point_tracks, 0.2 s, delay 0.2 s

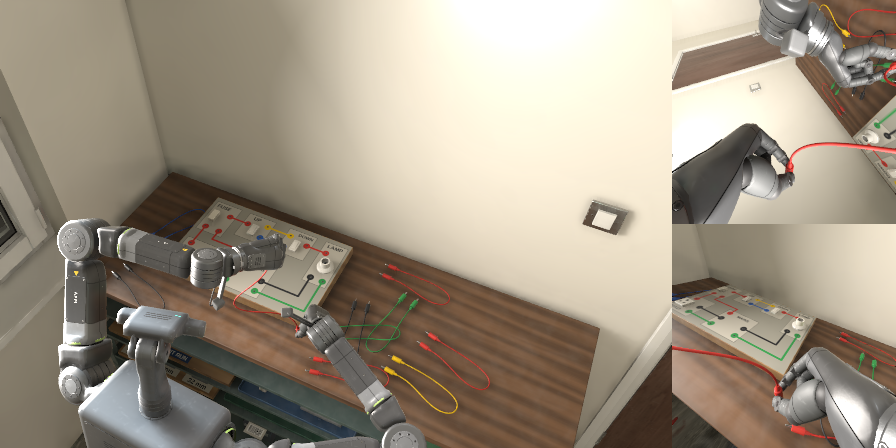R -94 283 1663, -45 54 72, 28 -68 68, 1, tips 15 35 124, 16 57 125, 6 45 62, -10 43 56, -22 42 50. L -148 53 1534, 17 -38 91, -98 -15 12, 1, tips 14 -36 124, 17 -58 126, 6 -45 63, -10 -44 55, -22 -42 51. Base. Camera 2364, 2 -68 -74
0: (318.9, 309.7, 1.577)
1: (298.4, 332.5, 1.656)
2: (300.9, 326.2, 1.671)
3: (0.015, 0.035, 0.124)
4: (0.016, 0.057, 0.125)
5: (0.006, 0.045, 0.062)
6: (-0.010, 0.043, 0.056)
7: (-0.022, 0.042, 0.050)
10: (261.2, 266.0, 1.424)
11: (270.6, 243.9, 1.535)
12: (278.7, 245.2, 1.533)
13: (0.014, -0.036, 0.124)
14: (0.017, -0.058, 0.126)
15: (0.006, -0.045, 0.063)
16: (-0.010, -0.044, 0.055)
17: (-0.022, -0.042, 0.051)
base: (0.000, 0.000, 0.000)

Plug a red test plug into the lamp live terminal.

0: (326.7, 290.6, 1.552)
1: (304.6, 312.3, 1.634)
2: (307.5, 306.6, 1.647)
3: (0.018, 0.047, 0.121)
4: (0.018, 0.045, 0.121)
6: (-0.010, 0.043, 0.055)
7: (-0.021, 0.042, 0.050)
10: (268.1, 253.5, 1.455)
11: (267.7, 243.9, 1.573)
12: (275.7, 243.8, 1.573)
13: (0.017, -0.051, 0.119)
14: (0.019, -0.043, 0.121)
16: (-0.011, -0.044, 0.055)
17: (-0.021, -0.041, 0.051)
